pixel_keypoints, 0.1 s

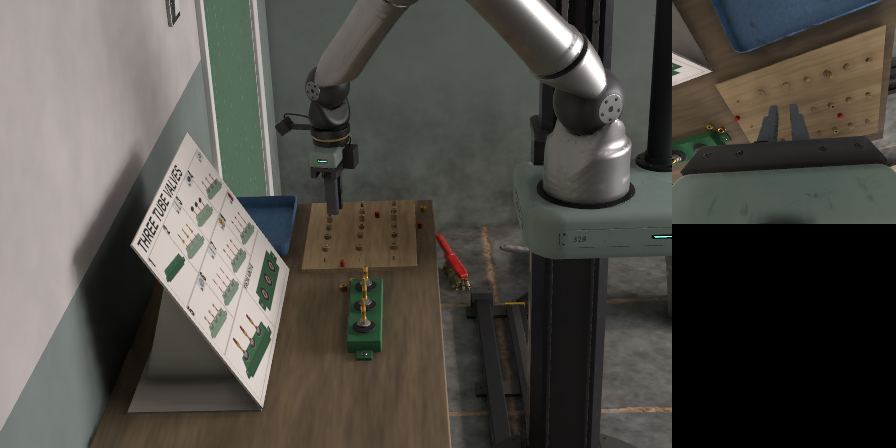R -2 -34 2001, 6 91 42, 27 -42 87, 16. Base. Camera 893, -6 -90 -42

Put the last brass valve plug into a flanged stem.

R490367524491463524496452523 B500500500
